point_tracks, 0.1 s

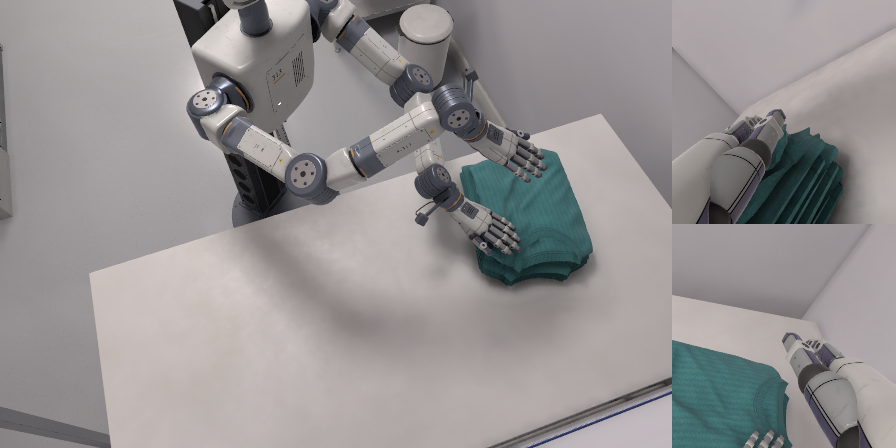R 352 -148 1184, 12 35 93, 96 21 -20, 29, tips 56 104 74, 27 143 96, 4 154 102, -18 145 97, -40 123 85. L 381 53 1409, 33 61 72, -76 -28 59, 29, tips 55 -104 74, 27 -142 98, 5 -153 102, -18 -145 97, -40 -123 85. Base. Camera 1333, -4 -46 -89
0: (501.6, 129.5, 1.073)
1: (480.9, 155.1, 1.189)
2: (503.3, 159.2, 1.179)
3: (0.056, 0.104, 0.074)
4: (0.027, 0.143, 0.096)
5: (0.004, 0.154, 0.102)
6: (-0.018, 0.145, 0.097)
7: (-0.040, 0.123, 0.085)
10: (470.9, 214.7, 1.323)
11: (469.4, 240.0, 1.424)
12: (486.2, 245.6, 1.395)
13: (0.055, -0.104, 0.074)
14: (0.027, -0.142, 0.098)
15: (0.005, -0.153, 0.102)
16: (-0.018, -0.145, 0.097)
17: (-0.040, -0.123, 0.085)
base: (0.000, 0.000, 0.000)

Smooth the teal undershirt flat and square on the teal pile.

0: (501.5, 129.5, 1.073)
1: (480.8, 155.1, 1.190)
2: (503.3, 159.2, 1.180)
5: (0.004, 0.153, 0.103)
6: (-0.018, 0.144, 0.098)
10: (470.7, 222.3, 1.323)
11: (469.5, 247.2, 1.423)
12: (486.5, 253.1, 1.393)
14: (0.027, -0.144, 0.097)
16: (-0.018, -0.145, 0.098)
17: (-0.040, -0.122, 0.086)
